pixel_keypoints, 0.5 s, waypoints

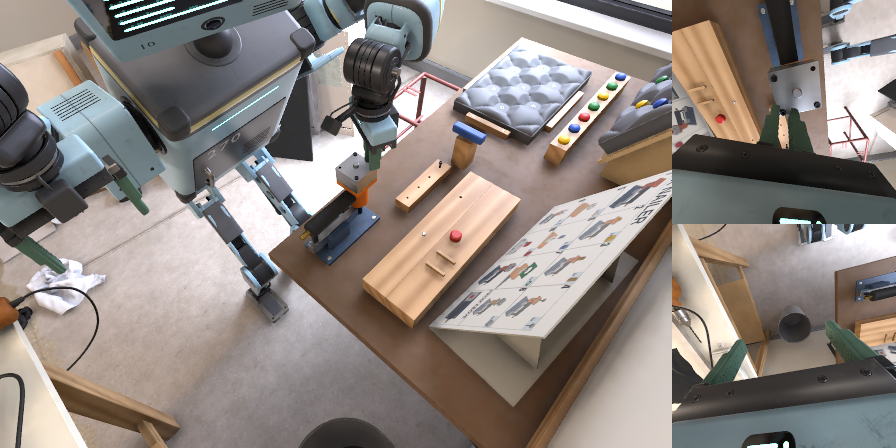R -308 12 520, 8 57 82, 70 -62 36, 110. L 72 -127 789, 7 57 82, -33 -76 56, 14. Base. Camera 768, -8 -57 -82

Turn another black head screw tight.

R200418500 L535331500533398495537409505 B500500500
